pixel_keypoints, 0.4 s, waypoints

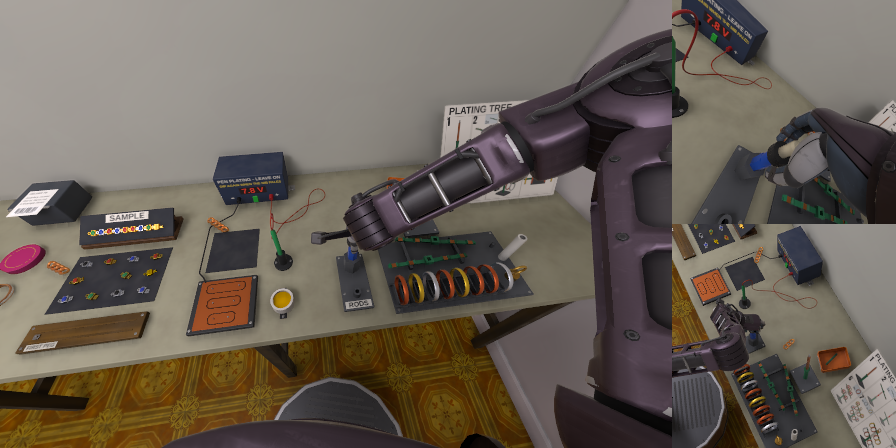R 39 36 530, 1 64 77, 1 -77 64, 34, tips 13 16 104, 20 62 105, 6 63 106, -8 34 55, -18 33 49. Base. Head 7 51. Camera 561, 0 -63 -78

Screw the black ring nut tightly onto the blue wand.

R521466499525532514509513488t500503500i500498500m500497500r500500500l500500501 B500500500
